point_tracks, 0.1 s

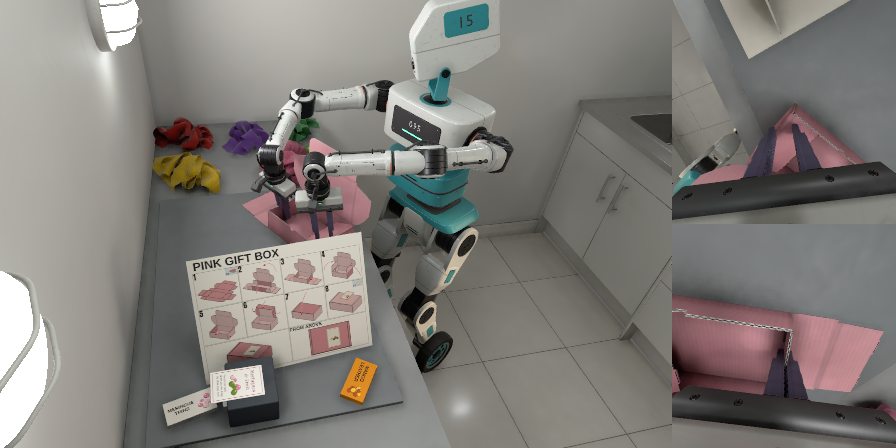R -169 -31 1648, 10 67 74, -70 -48 53, 2. L -35 37 1461, 8 73 68, -100 8 3, 29. Base. Camera 1932, 6 -78 -63
0: (278.2, 187.9, 1.559)
1: (286.8, 215.3, 1.642)
2: (282.6, 212.2, 1.654)
10: (319.2, 205.1, 1.380)
11: (315.1, 236.1, 1.462)
12: (331.6, 234.7, 1.461)
base: (0.000, 0.000, 0.000)

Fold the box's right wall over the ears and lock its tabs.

0: (277.9, 188.9, 1.562)
1: (286.2, 216.2, 1.645)
2: (282.4, 213.4, 1.656)
10: (322.3, 209.8, 1.379)
11: (316.2, 238.4, 1.467)
12: (332.4, 240.8, 1.457)
